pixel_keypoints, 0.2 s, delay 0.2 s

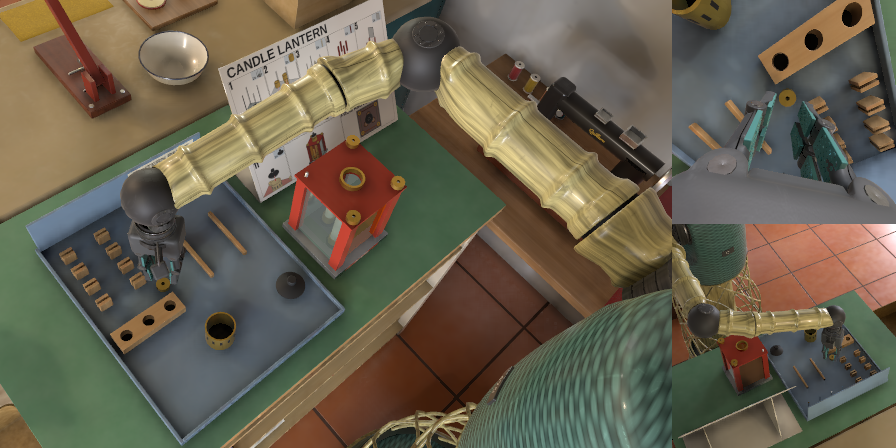R -315 77 1064, -17 51 84, -98 -16 -10, 32. Base. Camera 1056, 17 -51 -85

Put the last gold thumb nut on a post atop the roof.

R323526529343574527315568527 B500500500
